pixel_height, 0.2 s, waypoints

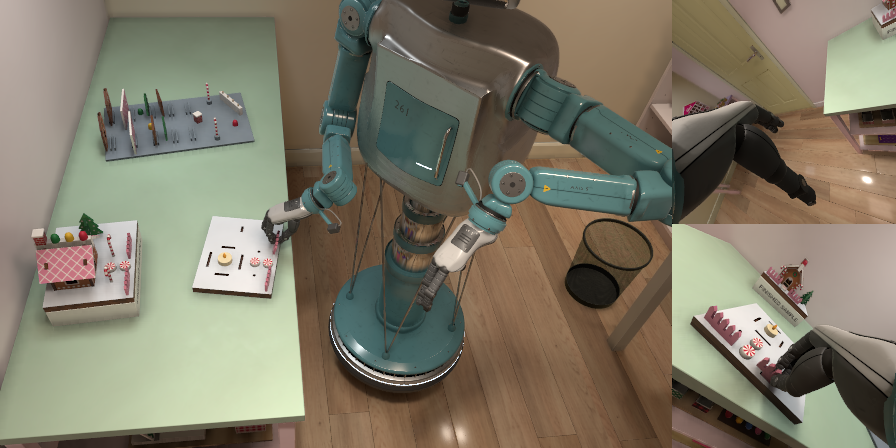R -86 1111 975, -22 98 1, -98 -22 -4, 1, tips 15 37 124, 21 54 125, 4 53 125. L 241 849 653, 0 100 0, 69 0 73, 96, tips 15 12 123, 21 -106 124, 4 -106 125. Base. Camera 1162, 4 73 68, 100 -6 0

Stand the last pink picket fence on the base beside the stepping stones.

R276238050500500500499t500510497i499493498m500496498 L442282313 B500500500
